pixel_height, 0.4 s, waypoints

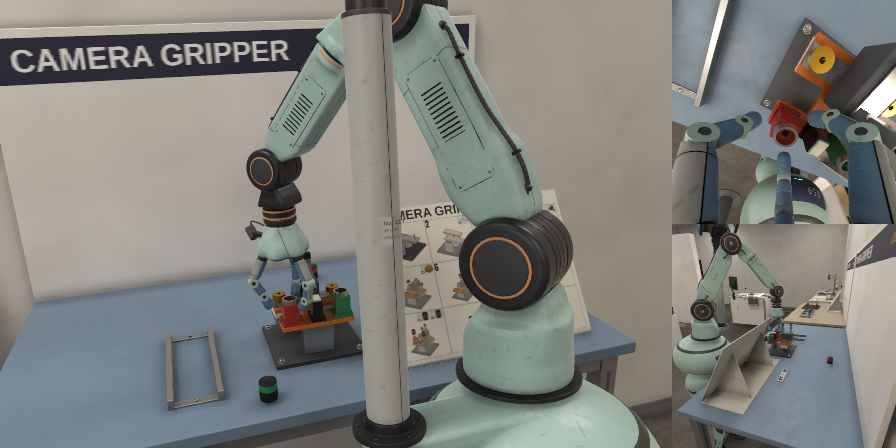R -107 445 969, 3 100 0, 96 -3 28, 60, tips 0 -37 146, 34 20 147, -33 19 146. Base. Camera 574, -1 30 95, 100 4 0

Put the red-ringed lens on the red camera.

R287259195501481500500t500500500i499500500m500500500 B500500500
